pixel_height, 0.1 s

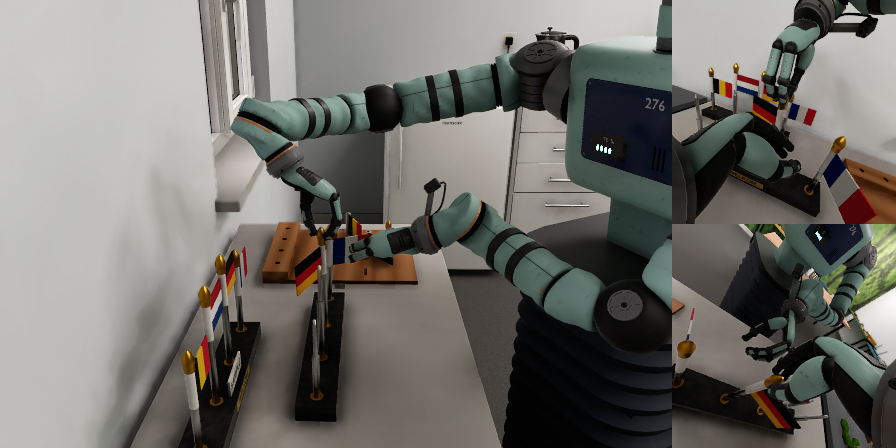R -31 382 892, 0 100 0, 93 0 -36, 13, tips 13 27 105, 21 52 106, 6 52 106. L 39 436 928, -49 53 69, 82 0 58, 13, tips 13 -27 104, 18 -52 106, 4 -52 105. Base. Camera 589, 0 38 92, 100 1 0

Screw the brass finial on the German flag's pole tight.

R319230205500503500487t501510497i498494498m499496498 L360249153500500500501t500500500i500500500m500500500 B500500500
